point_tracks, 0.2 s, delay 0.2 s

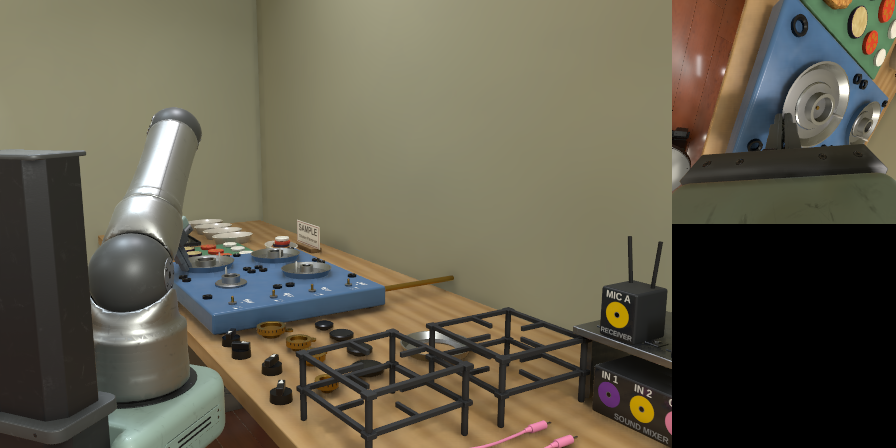R -385 106 1635, 28 79 55, 45 -61 65, 1. Base. Camera 1307, -1 -99 -17
0: (164.5, 227.6, 1.568)
1: (181.9, 267.1, 1.628)
2: (187.0, 261.5, 1.642)
base: (0.000, 0.000, 0.000)

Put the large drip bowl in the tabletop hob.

0: (164.5, 227.6, 1.568)
1: (180.5, 268.6, 1.624)
2: (188.4, 260.0, 1.646)
